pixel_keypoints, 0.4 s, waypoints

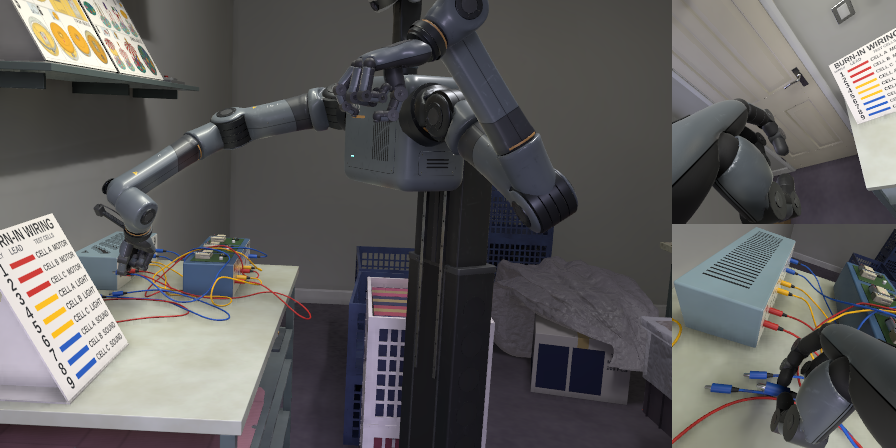R -522 126 1744, -37 92 15, 17 -9 98, 0, tips 17 34 107, 25 56 109, 6 45 64, -14 43 57. L 45 -158 1067, -23 97 8, 91 18 38, 10, tips 18 -28 107, 26 -65 109, 6 -44 75, -13 -40 67. Base. Camera 1307, 4 -99 -16

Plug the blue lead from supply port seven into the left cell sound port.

R339458496320525497325524501t502512494i499488492m500500501r500500500 L547227500539347501518339499t500500499i500499500m500500500r500499500 B500500500
